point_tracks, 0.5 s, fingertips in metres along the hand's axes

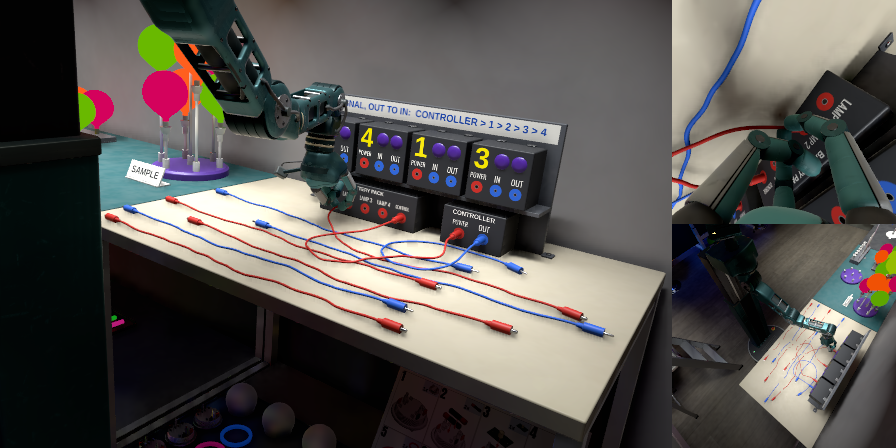R 3 -38 1271, 26 68 68, 53 -69 49, 16, tips 0 30 107, 8 5 148, -8 5 148. Base. Camera 367, 8 -95 -29
0: (320.9, 164.4, 1.190)
1: (332.0, 211.1, 1.263)
2: (340.6, 200.1, 1.280)
3 thumb: (0.000, 0.030, 0.107)
4 index: (0.008, 0.005, 0.148)
5 middle: (-0.008, 0.005, 0.148)
base: (0.000, 0.000, 0.000)

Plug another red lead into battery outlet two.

0: (319.8, 165.7, 1.188)
1: (330.4, 213.1, 1.260)
2: (341.0, 199.2, 1.281)
4 index: (-0.013, -0.008, 0.131)
5 middle: (0.013, -0.008, 0.131)
base: (0.001, 0.000, -0.001)
